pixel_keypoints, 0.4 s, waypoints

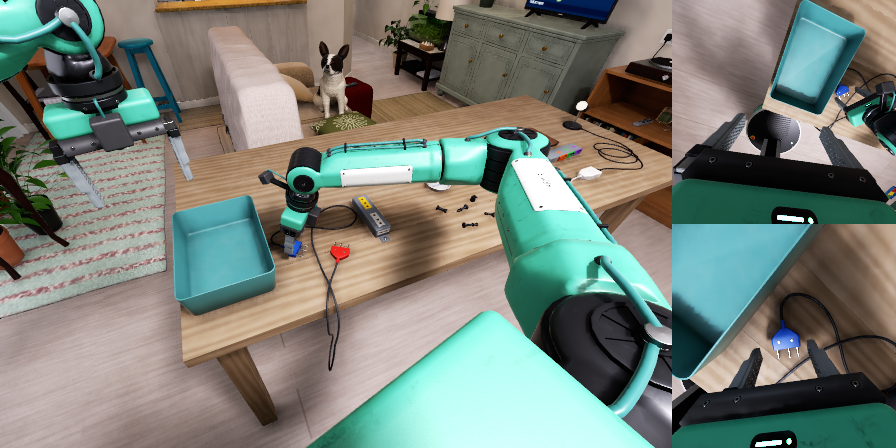R -101 35 730, -20 67 72, 27 -67 69, 66. L -283 -59 437, 0 72 69, 84 -38 40, 110. Camera 583, 0 -72 -69

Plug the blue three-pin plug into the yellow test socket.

R464483544452550539464514536 L264316499353418500257461500
